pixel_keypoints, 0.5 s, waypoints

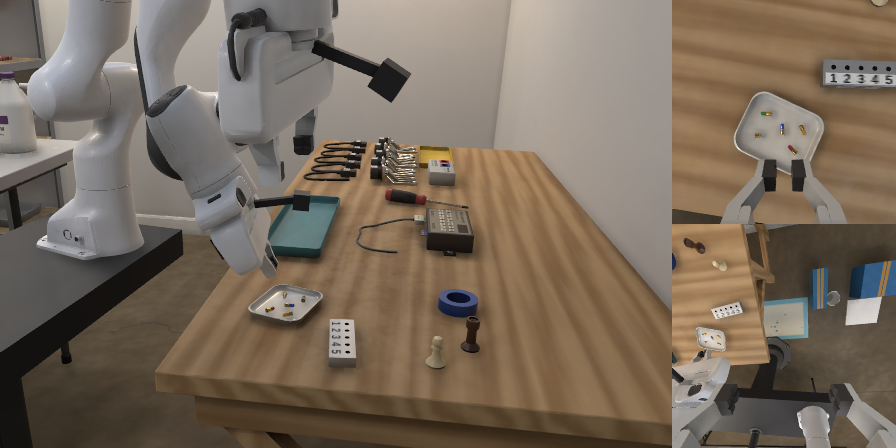R -42 -63 542, 4 93 38, -24 38 -89, 80. L -101 62 909, 47 83 31, 3 34 -94, 13. Camera 443, 3 -94 -34

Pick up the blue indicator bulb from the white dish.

R442186500 L416509523454611523456597522
